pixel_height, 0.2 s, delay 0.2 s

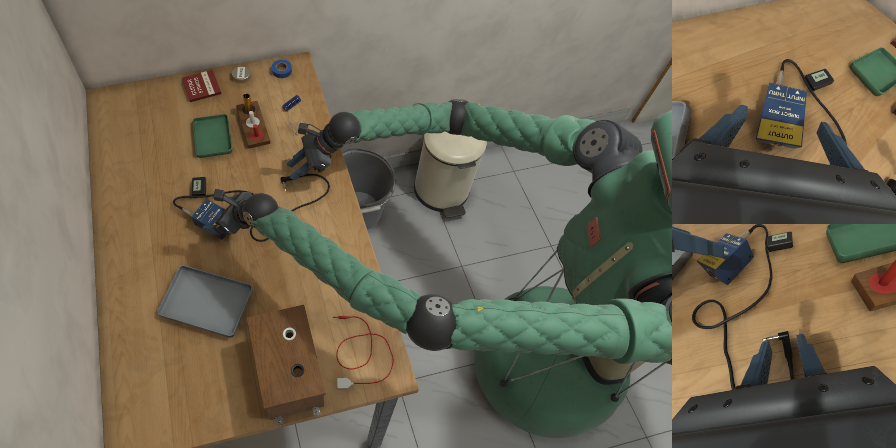R -110 1410 1037, -70 70 -17, -23 0 97, 36. L -301 1383 865, -62 68 38, 52 0 86, 98. Camera 1457, 1 86 52, 100 -1 0

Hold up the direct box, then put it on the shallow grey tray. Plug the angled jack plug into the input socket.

R289175020500500500500 L214217036500500500500
